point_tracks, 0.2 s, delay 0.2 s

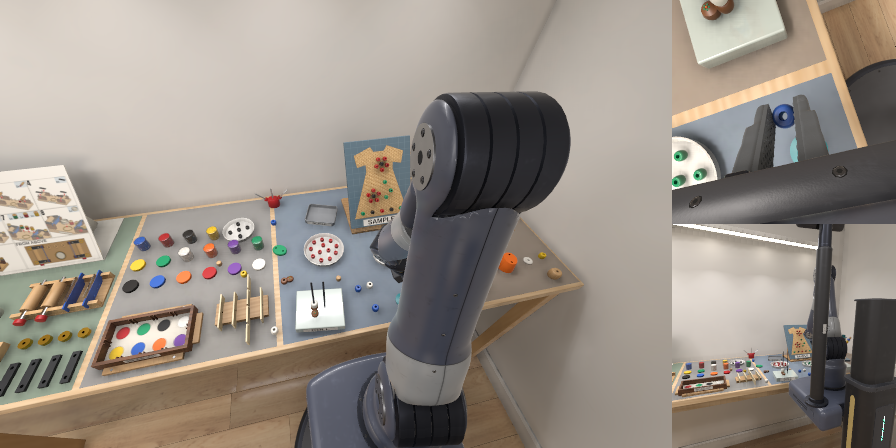R 232 157 695, 53 51 68, 14 74 -66, 19. Base. Camera 700, 0 -67 -74
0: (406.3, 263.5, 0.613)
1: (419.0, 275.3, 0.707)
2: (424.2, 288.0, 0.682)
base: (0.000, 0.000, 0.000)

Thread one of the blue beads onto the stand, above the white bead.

0: (369.8, 252.1, 0.557)
1: (390.1, 268.5, 0.647)
2: (393.3, 279.4, 0.626)
